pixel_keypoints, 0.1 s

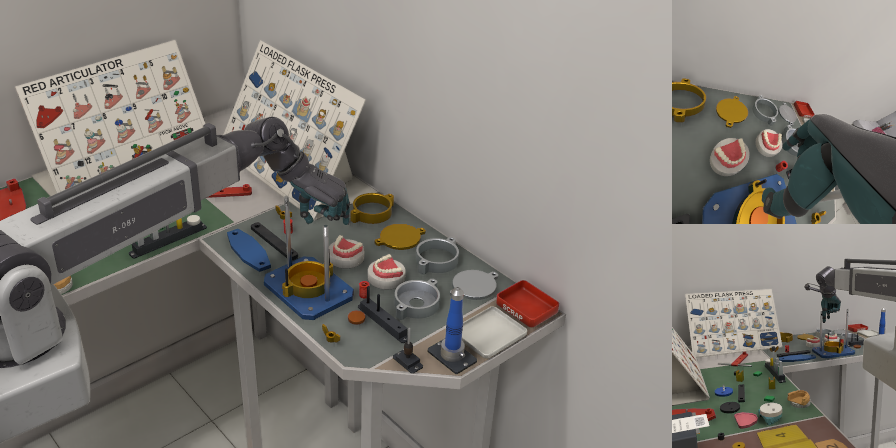R -17 -11 1824, 2 79 62, 99 5 -9, 35, tips 15 11 122, 16 85 123, 6 36 83, -8 31 74, -18 31 66. Base. Camera 2029, -1 -82 -57

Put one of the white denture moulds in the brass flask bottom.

R496420513485485518513491514t500495500i499504499m500501504r499501503l500501502 B500500500
